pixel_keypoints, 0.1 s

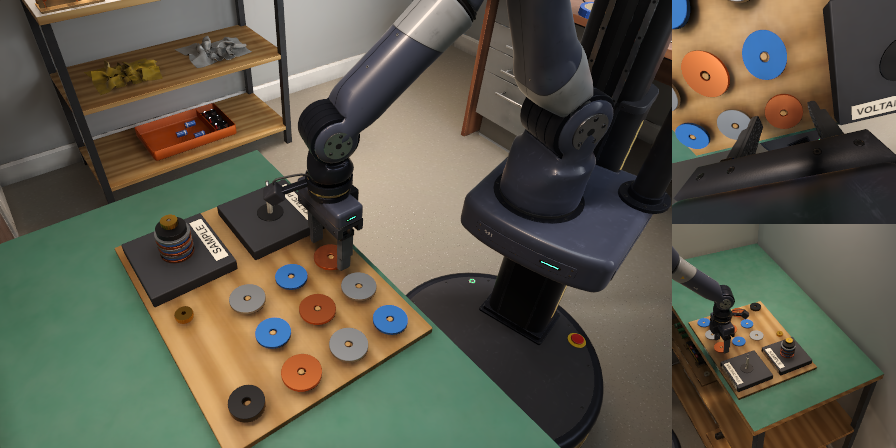R -10 39 858, 0 74 68, -58 -55 60, 68. Base. Camera 656, 1 -74 -68

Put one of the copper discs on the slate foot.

R492458509 B500500500
